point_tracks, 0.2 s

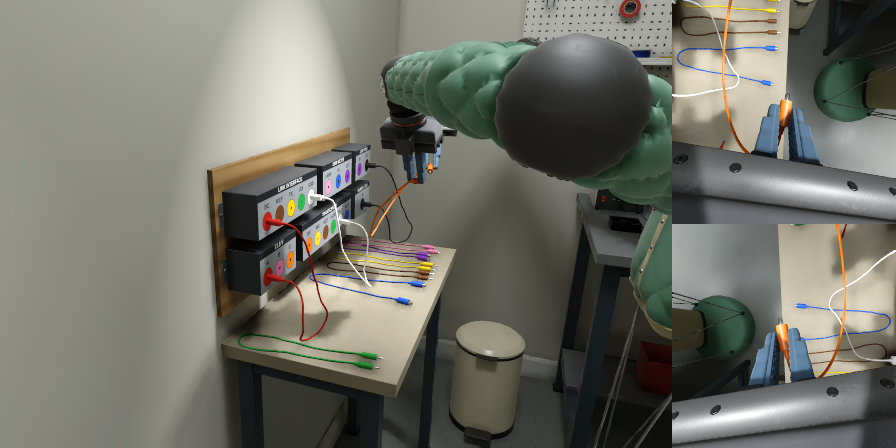R 220 -140 1141, -9 99 -11, -98 -7 19, 12. L 165 -98 1005, 20 76 61, 86 16 -49, 12. Base. Camera 1321, 1 -95 -30
0: (433.2, 112.7, 1.154)
1: (436.6, 162.9, 1.138)
2: (422.6, 162.3, 1.145)
10: (408.9, 122.9, 0.932)
11: (422.8, 175.9, 0.998)
12: (408.2, 174.1, 1.013)
base: (0.000, 0.000, 0.000)

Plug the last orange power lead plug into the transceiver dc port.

0: (440.6, 113.6, 1.138)
1: (433.5, 163.8, 1.123)
2: (425.2, 162.9, 1.133)
10: (416.8, 124.6, 0.913)
11: (419.8, 176.1, 0.993)
12: (409.9, 175.6, 0.996)
